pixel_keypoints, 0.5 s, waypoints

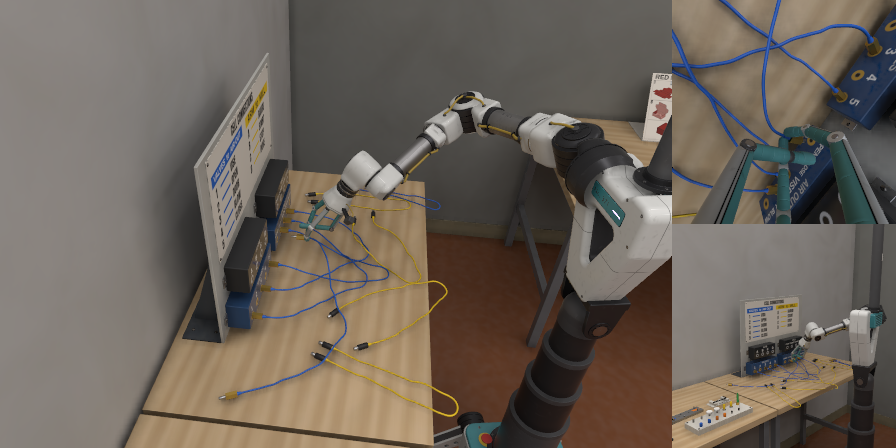R -81 39 1556, -52 65 56, -85 -46 -26, 24, tips 0 41 169, 7 2 199, -7 3 198. Base. Camera 1052, 3 -79 -61

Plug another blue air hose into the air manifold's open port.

R486486511474532512456517509t500500500i470496487m530499488 B500500500
